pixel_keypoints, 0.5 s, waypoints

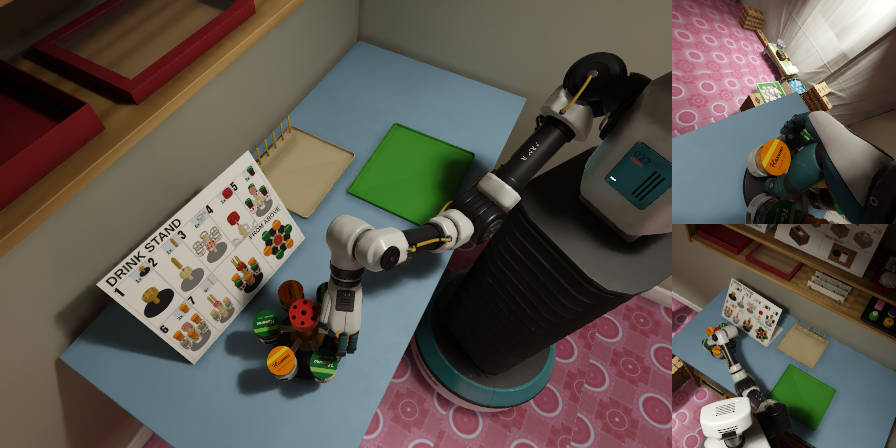R 22 216 811, -6 52 85, -7 85 -52, 73, tips 15 3 124, 24 91 125, 6 91 125, -10 40 64, -22 39 57. Base. Camera 1745, 0 -54 -84

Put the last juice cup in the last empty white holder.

R513544502524557498494607507t500500500i500500500m500501500r500500502l500500502 B500500500
